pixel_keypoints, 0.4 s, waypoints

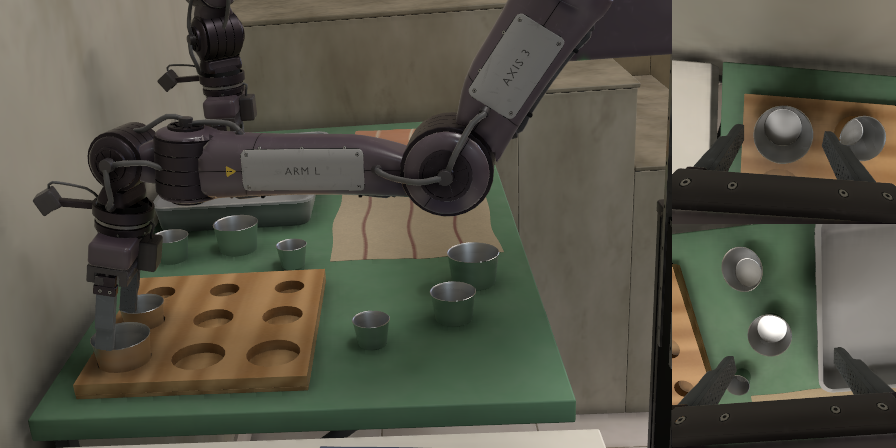R -162 -90 1453, 8 93 36, 7 -36 93, 110. L -263 115 1105, -14 92 37, 6 -36 93, 88. Base. Camera 556, -8 -93 -36

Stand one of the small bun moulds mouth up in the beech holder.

R388303500390433500404396500 L340473498342584496323640500 B500500500
